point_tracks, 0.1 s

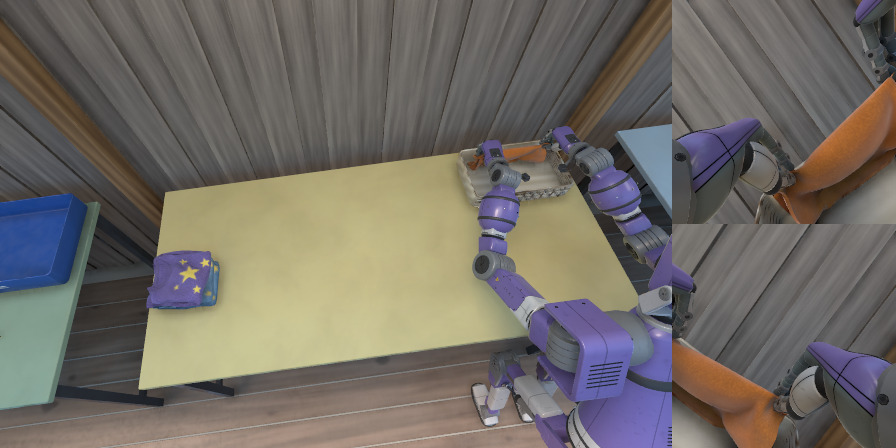R 758 -294 1298, -5 -2 100, -20 -98 -3, 1, tips 15 37 125, 22 52 126, 5 53 127, -13 47 122. L 556 -260 1327, 4 -6 100, 5 100 5, 0, tips 17 -39 125, 23 -55 127, 3 -52 125, -13 -47 122. Base. Camera 1943, -6 -49 -87
0: (566.9, 134.6, 1.178)
1: (544.2, 145.0, 1.298)
2: (543.2, 139.4, 1.298)
3: (0.015, 0.037, 0.125)
4: (0.022, 0.052, 0.126)
5: (0.005, 0.053, 0.127)
6: (-0.013, 0.047, 0.122)
10: (498.4, 148.0, 1.207)
11: (484.9, 155.6, 1.327)
12: (484.8, 150.2, 1.326)
13: (0.017, -0.039, 0.125)
14: (0.023, -0.055, 0.127)
15: (0.003, -0.052, 0.125)
16: (-0.013, -0.047, 0.122)
base: (0.000, 0.000, 0.000)

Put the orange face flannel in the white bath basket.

0: (567.7, 136.2, 1.175)
1: (545.5, 148.0, 1.294)
2: (544.2, 142.6, 1.295)
3: (0.020, 0.073, 0.107)
4: (0.018, 0.029, 0.115)
5: (0.005, 0.041, 0.119)
6: (-0.013, 0.048, 0.122)
10: (499.0, 149.0, 1.204)
11: (485.5, 157.9, 1.324)
12: (485.3, 152.4, 1.324)
13: (0.020, -0.072, 0.107)
14: (0.019, -0.032, 0.115)
15: (0.005, -0.042, 0.120)
